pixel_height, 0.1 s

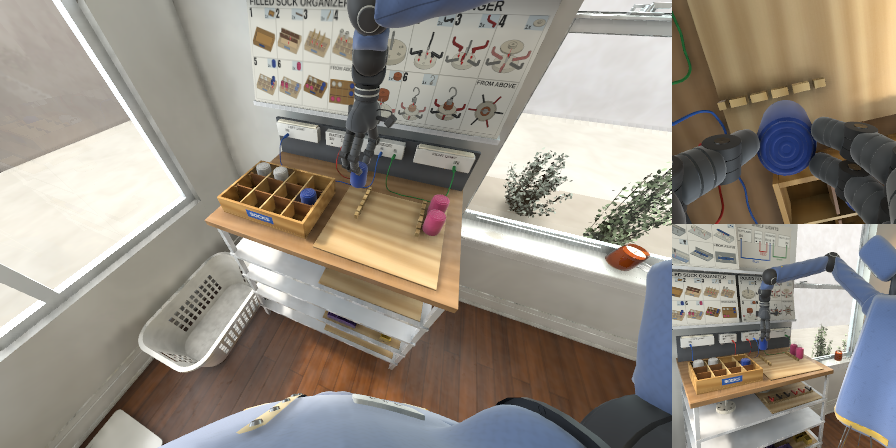R 73 369 595, 0 100 -1, -64 -1 -77, 39, tips 0 -31 177, 15 30 177, -15 31 178. Camera 546, 0 73 68, 100 0 0

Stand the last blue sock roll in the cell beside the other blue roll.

R345158179501518500485t500505499i500498500m500495499
